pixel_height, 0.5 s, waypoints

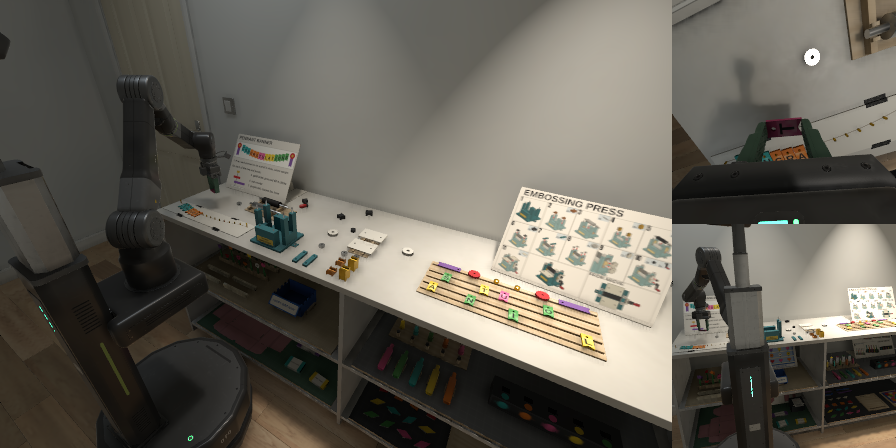R -565 561 1333, 0 100 0, 68 0 -73, 45. Base. Camera 654, 1 49 87, 100 -1 0

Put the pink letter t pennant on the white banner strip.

R209193084500571500490
